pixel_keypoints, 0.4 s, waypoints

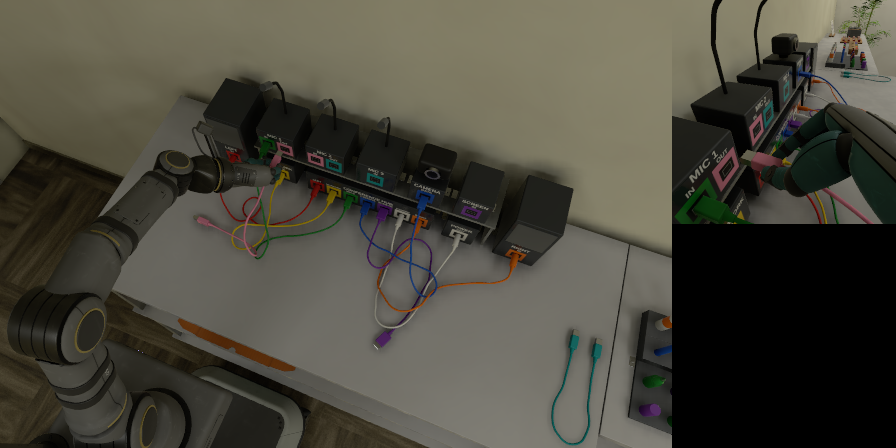R -126 -118 972, 28 -31 91, 92 34 -17, 3, tips 14 28 104, 13 49 106, 5 38 52. Base. Camera 1000, -1 -42 -91

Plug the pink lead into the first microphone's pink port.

R413431512435410510442413511t501515495i503484494m500500500 B500500500
